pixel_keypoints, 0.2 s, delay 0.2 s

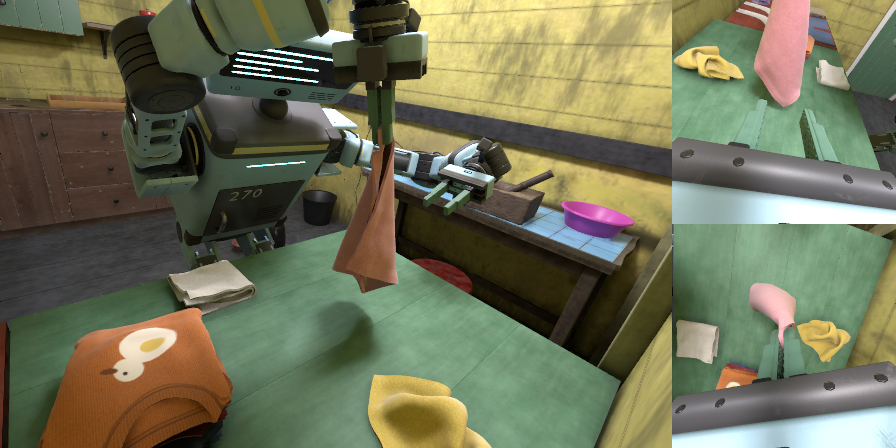R 66 -127 462, 11 85 51, 92 11 -38, 3. L 217 -42 692, -74 51 -43, -64 -38 67, 40. Base. Camera 1203, 12 -91 -41

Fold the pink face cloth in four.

R534215485532364474552360477 L631434496588464494612479494 B500500500
